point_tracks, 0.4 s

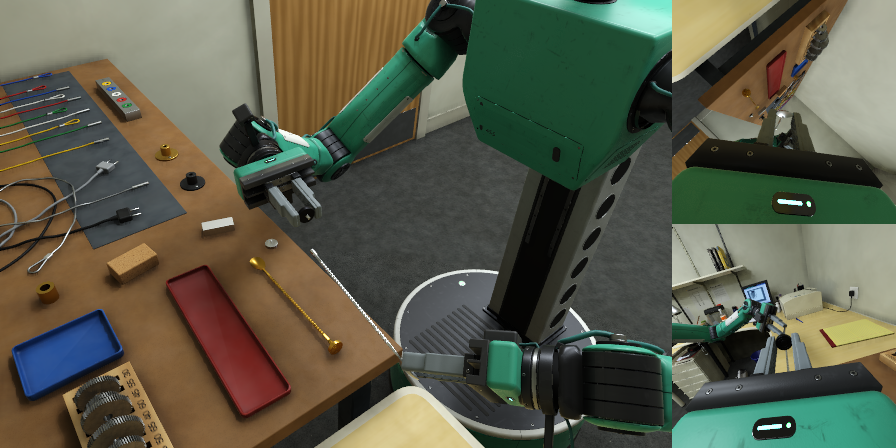R -44 -16 705, 49 56 -67, -87 36 -33, 22. L 96 166 604, -87 3 49, -46 -44 -78, 23. Camera 651, 1 -77 -64
0: (268.0, 168.5, 0.785)
1: (316.6, 205.9, 0.712)
2: (289.1, 216.8, 0.698)
10: (523.9, 375.9, 0.545)
11: (410.4, 360.2, 0.588)
12: (422.4, 368.4, 0.621)

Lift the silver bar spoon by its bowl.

0: (268.0, 168.6, 0.785)
1: (309.5, 208.9, 0.708)
2: (296.4, 214.1, 0.701)
10: (570.3, 417.1, 0.489)
11: (443.5, 382.3, 0.521)
12: (443.6, 391.4, 0.536)
